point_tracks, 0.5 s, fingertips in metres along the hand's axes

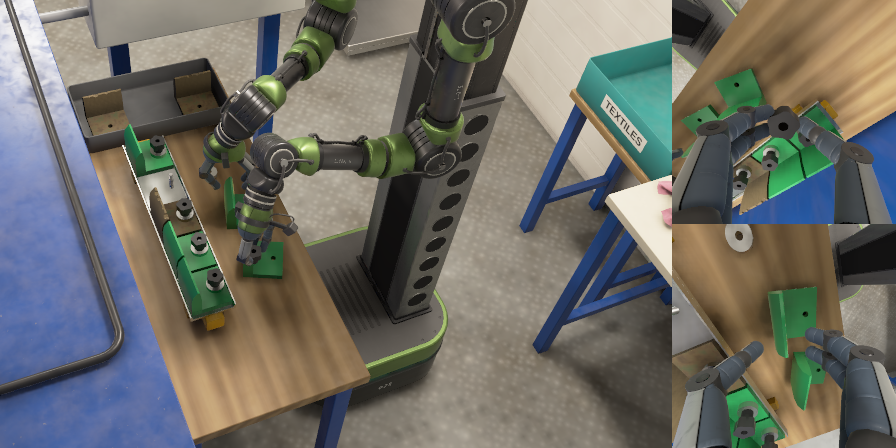R -238 -95 1917, 1 59 81, 99 -13 8, 46, tips 0 -32 146, 12 31 147, -12 31 147. L -168 56 1740, -11 61 79, -39 70 -59, 25, tips 0 22 145, 12 -19 146, -12 -20 146. Base. Camera 2438, 11 -61 -79
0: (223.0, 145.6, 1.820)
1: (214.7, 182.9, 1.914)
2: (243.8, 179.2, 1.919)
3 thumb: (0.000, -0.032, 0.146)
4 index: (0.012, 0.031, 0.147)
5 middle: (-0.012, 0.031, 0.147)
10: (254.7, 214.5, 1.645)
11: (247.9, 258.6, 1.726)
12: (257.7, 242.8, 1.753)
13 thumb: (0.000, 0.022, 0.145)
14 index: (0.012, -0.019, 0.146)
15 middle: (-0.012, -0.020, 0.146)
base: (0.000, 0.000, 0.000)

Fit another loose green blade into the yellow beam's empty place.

0: (223.7, 154.8, 1.843)
1: (215.2, 191.5, 1.936)
2: (244.0, 187.8, 1.942)
10: (254.6, 214.2, 1.645)
11: (249.5, 255.6, 1.731)
12: (256.0, 245.1, 1.749)
13 thumb: (0.000, 0.000, 0.137)
14 index: (0.012, 0.000, 0.138)
15 middle: (-0.012, -0.001, 0.138)
